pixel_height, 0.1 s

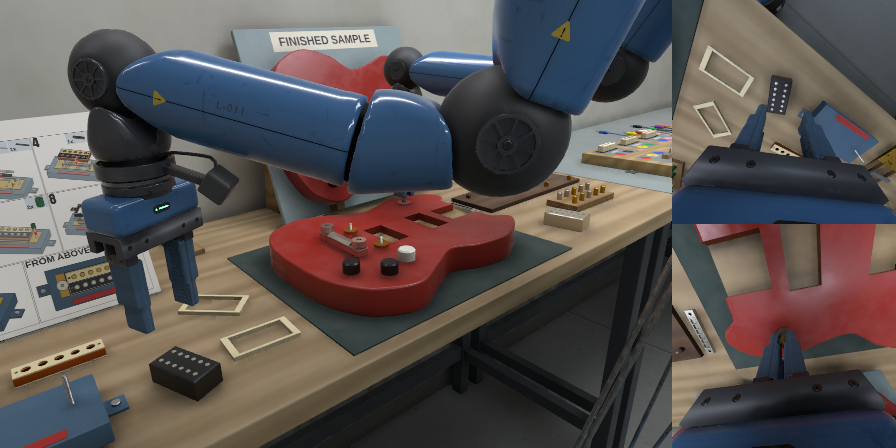R 120 265 890, 0 100 0, -81 0 -58, 9. L -188 237 427, 0 100 0, -50 0 -86, 48. Base. Camera 340, -2 35 94, 100 5 0

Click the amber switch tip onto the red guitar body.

R403192069500500500491 L162304103 B500500500
